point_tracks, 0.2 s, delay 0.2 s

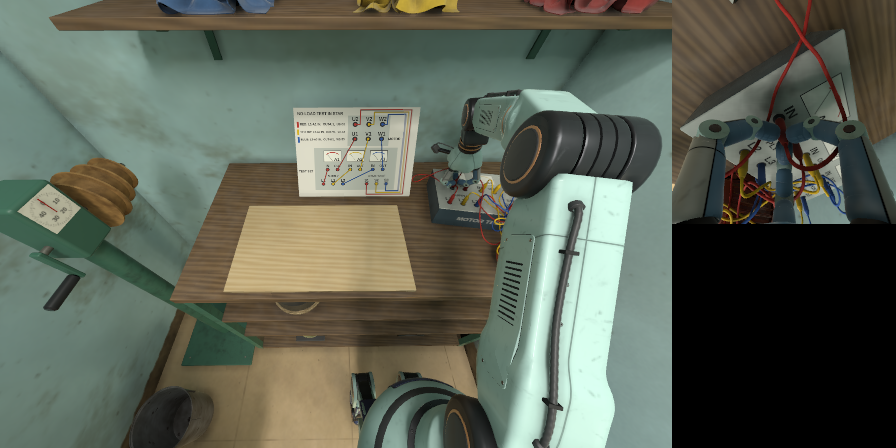R 403 -138 754, 19 52 83, 90 -43 6, 7, tips 0 -13 131, 10 6 130, -9 6 130. Base. Camera 1521, 0 -60 -80
0: (465.0, 154.4, 0.654)
1: (451.2, 183.7, 0.753)
2: (458.2, 180.3, 0.755)
3: (0.000, -0.013, 0.131)
4: (0.010, 0.006, 0.130)
5: (-0.009, 0.006, 0.130)
base: (0.000, 0.000, 0.000)

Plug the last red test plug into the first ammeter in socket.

0: (463.1, 158.3, 0.665)
1: (450.7, 186.2, 0.765)
2: (455.7, 183.7, 0.766)
3: (0.000, 0.000, 0.122)
4: (-0.006, -0.004, 0.117)
5: (0.007, -0.004, 0.117)
